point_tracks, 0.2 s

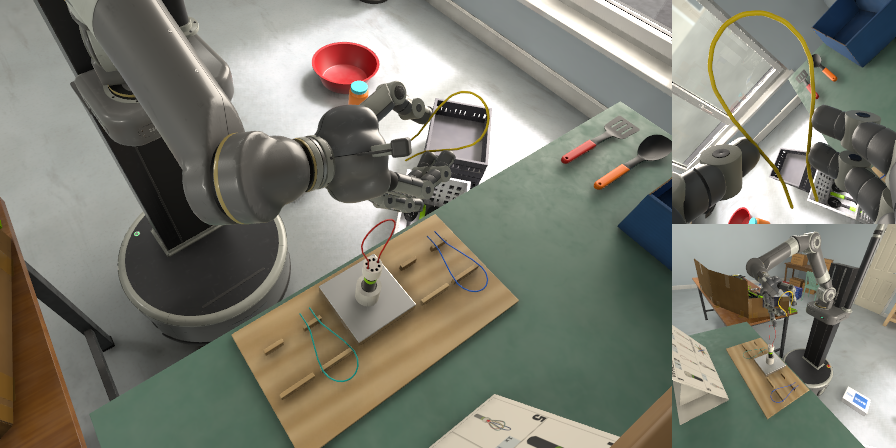R 115 -115 601, 76 -26 59, 15 96 22, 36, tips 0 -31 175, 30 28 178, 0 29 178, -30 95 176. Base. Camera 841, 2 -56 -83
0: (354.6, 152.4, 0.530)
1: (418.0, 116.7, 0.595)
2: (422.6, 158.5, 0.608)
3: (0.000, -0.031, 0.175)
4: (0.030, 0.028, 0.178)
5: (0.000, 0.029, 0.178)
6: (-0.030, 0.095, 0.176)
base: (0.000, 0.000, 0.000)

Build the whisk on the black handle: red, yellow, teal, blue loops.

0: (340.9, 180.0, 0.541)
1: (406.1, 140.0, 0.600)
2: (415.5, 169.3, 0.605)
3: (0.000, -0.023, 0.174)
4: (0.030, 0.023, 0.176)
5: (0.000, 0.023, 0.176)
6: (-0.030, 0.096, 0.176)
